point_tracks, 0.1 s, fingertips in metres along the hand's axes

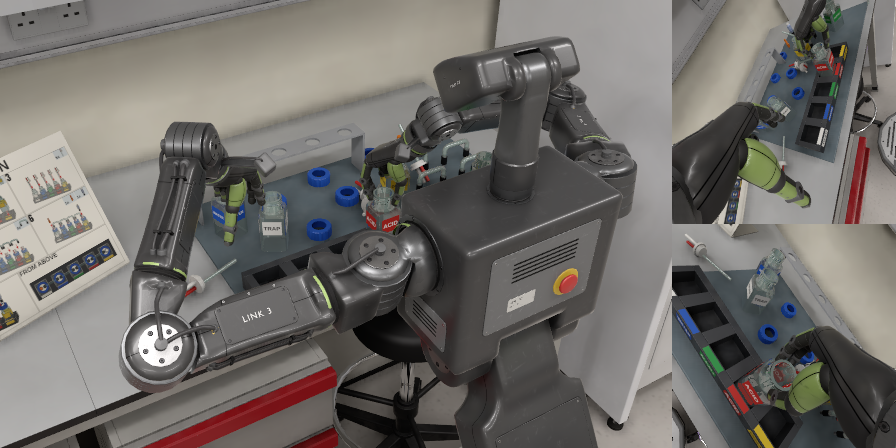R 94 -56 1545, 1 81 59, -83 -31 45, 34, tips 15 20 124, 24 70 125, 6 69 125, -10 43 56, -22 41 51. L -153 -10 1277, 2 80 59, -29 57 -77, 96, tips 15 12 123, 24 -105 124, 6 -106 125, -10 -40 66, -21 -39 60. Base. Camera 1038, -2 -80 -60
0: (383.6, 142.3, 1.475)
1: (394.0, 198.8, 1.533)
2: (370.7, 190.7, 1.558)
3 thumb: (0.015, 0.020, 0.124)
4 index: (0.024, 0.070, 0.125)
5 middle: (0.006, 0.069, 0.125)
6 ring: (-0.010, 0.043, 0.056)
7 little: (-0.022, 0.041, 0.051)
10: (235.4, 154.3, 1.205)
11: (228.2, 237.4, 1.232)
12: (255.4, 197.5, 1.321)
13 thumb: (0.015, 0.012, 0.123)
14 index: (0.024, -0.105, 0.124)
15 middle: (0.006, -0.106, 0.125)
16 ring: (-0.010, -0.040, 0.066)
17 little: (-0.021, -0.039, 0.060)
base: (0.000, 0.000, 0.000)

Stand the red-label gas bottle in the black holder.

0: (383.5, 150.4, 1.486)
1: (390.5, 205.0, 1.547)
2: (373.7, 199.1, 1.565)
3 thumb: (0.018, 0.049, 0.116)
4 index: (0.022, 0.055, 0.121)
5 middle: (0.005, 0.055, 0.120)
7 little: (-0.021, 0.041, 0.051)
10: (235.6, 154.3, 1.205)
11: (228.3, 237.4, 1.232)
12: (255.5, 197.5, 1.321)
17 little: (-0.022, -0.039, 0.060)
